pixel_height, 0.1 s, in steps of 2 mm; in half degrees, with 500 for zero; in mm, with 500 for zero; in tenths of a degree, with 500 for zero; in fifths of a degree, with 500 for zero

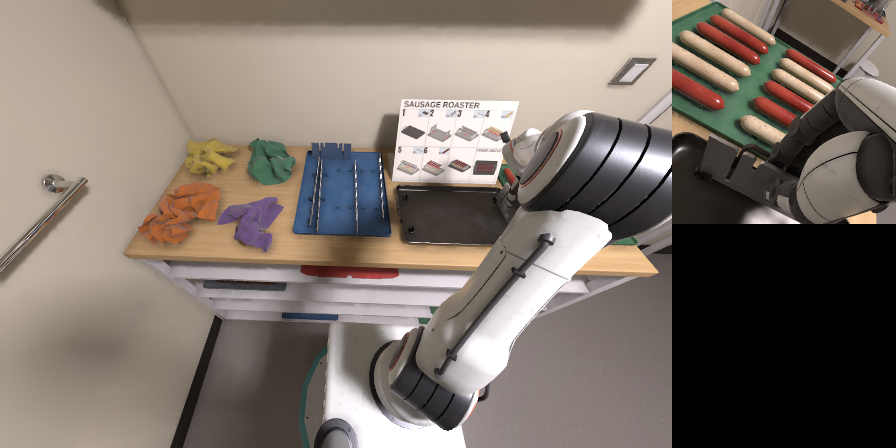R 605 594 534, 4 99 14, 100 -4 -2, 0, tips 21 57 177, 33 77 178, 9 77 178, -15 61 80, -31 60 73. Base. Head 3 53. Camera 1535, 0 80 60, 100 0 0

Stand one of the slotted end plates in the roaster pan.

R514202470t501515495i498493498m499493497r500500500l501499500 B500500500
